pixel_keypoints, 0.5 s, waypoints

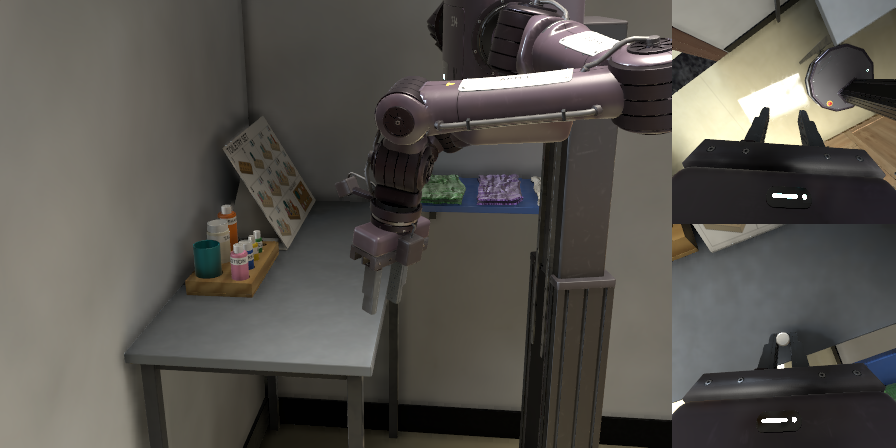R 120 -22 1970, -44 76 48, 40 -31 86, 16. L 66 107 1098, -10 90 43, 71 -24 66, 41. Base. Camera 688, -2 -95 -32

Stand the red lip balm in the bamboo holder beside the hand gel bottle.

R504424458480483461485479458 L556498500 B500500500
